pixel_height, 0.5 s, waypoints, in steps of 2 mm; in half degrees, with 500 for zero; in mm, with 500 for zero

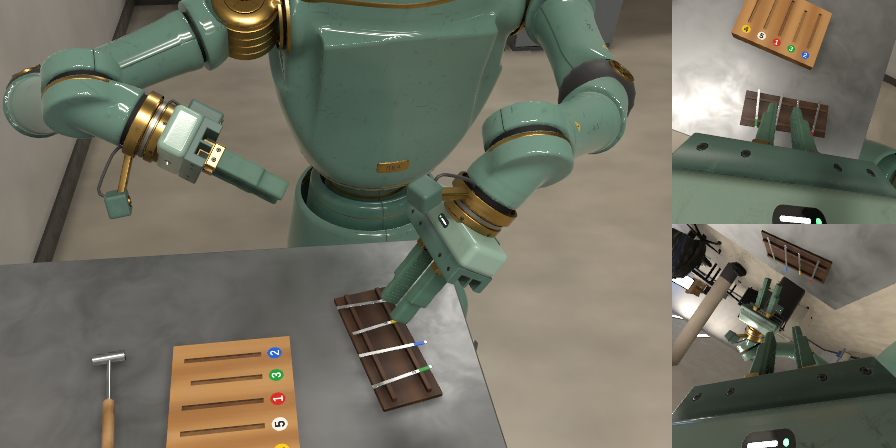R -66 436 588, 88 46 -12, -26 68 69, 24. L 69 533 519, -54 83 -16, -28 0 96, 20. Camera 1417, 0 63 77, 100 0 0

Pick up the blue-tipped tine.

R271188490500500500500 L391317431501502498500
